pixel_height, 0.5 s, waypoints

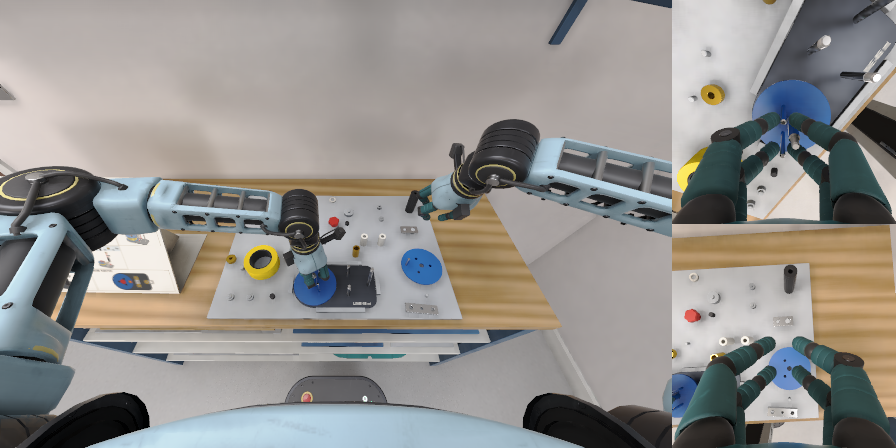R 226 381 345, 1 92 39, 100 1 -5, 16, tips 19 -16 131, 19 16 131, -19 17 131, -19 -16 131. L -60 510 248, 1 100 0, 50 0 -87, 8, tips 19 12 131, 19 -12 132, -19 -13 131, -19 12 131. Base. Head 0 52. Camera 576, 0 78 62, 100 0 0

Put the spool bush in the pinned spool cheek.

R439216175494502500501t500500500i500501501m500500500r500500500 L314259121500499500522t500511500i500489500m500490500r500512500 B500500500
